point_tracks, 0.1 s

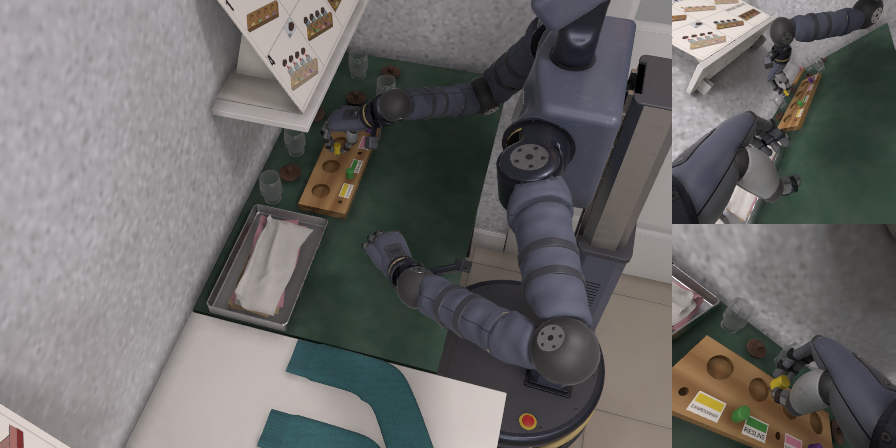R 5 -186 1746, -11 50 86, -93 -35 8, 11, tips 15 34 124, 24 59 125, 6 61 125, -10 43 56, -22 42 51. L 112 74 1477, -6 32 95, 31 91 -29, 40, tips 15 -19 124, 21 -74 125, 4 -74 126, -13 -75 122, -28 -77 110. Base. Camera 1372, -5 -61 -79
0: (343.3, 114.6, 1.643)
1: (343.1, 148.1, 1.744)
2: (331.3, 143.8, 1.747)
3: (0.015, 0.034, 0.124)
4: (0.024, 0.059, 0.125)
5: (0.006, 0.061, 0.125)
6: (-0.010, 0.043, 0.056)
7: (-0.022, 0.042, 0.051)
10: (398.3, 241.9, 1.364)
11: (394.6, 272.8, 1.469)
12: (385.0, 245.7, 1.486)
13: (0.015, -0.019, 0.124)
14: (0.021, -0.074, 0.125)
15: (0.004, -0.074, 0.126)
16: (-0.013, -0.075, 0.122)
17: (-0.028, -0.077, 0.110)
base: (0.000, 0.000, 0.000)

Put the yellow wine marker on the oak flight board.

0: (344.3, 128.7, 1.623)
1: (342.1, 161.2, 1.725)
2: (334.2, 158.7, 1.726)
3: (0.016, 0.051, 0.119)
4: (0.022, 0.052, 0.123)
5: (0.006, 0.053, 0.122)
7: (-0.021, 0.041, 0.051)
10: (398.4, 241.9, 1.364)
11: (394.7, 272.7, 1.469)
12: (385.0, 245.7, 1.486)
13: (0.015, -0.020, 0.124)
15: (0.004, -0.074, 0.125)
17: (-0.027, -0.076, 0.109)
